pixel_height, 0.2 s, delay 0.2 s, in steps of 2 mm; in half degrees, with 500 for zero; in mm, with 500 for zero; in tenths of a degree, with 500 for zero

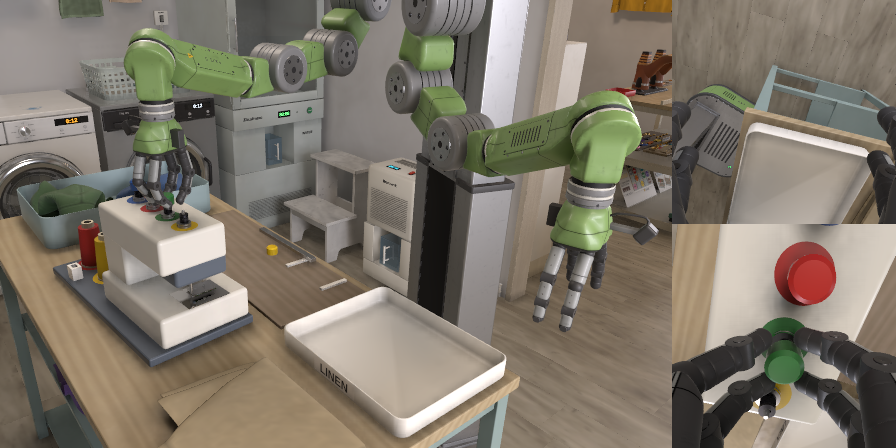R -310 378 1003, 0 100 0, 49 0 87, 14, tips 18 -15 147, 18 15 146, -18 15 147, -18 -15 147. L 349 424 737, 0 100 0, -61 0 -79, 126, tips 18 74 147, 18 -74 147, -18 -74 147, -18 74 147. Base. Camera 1422, 1 39 92, 100 -1 0

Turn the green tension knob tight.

R166197521500391500501t500500500i500500500m500500500r500500500 L568295499500500500500 B500500500
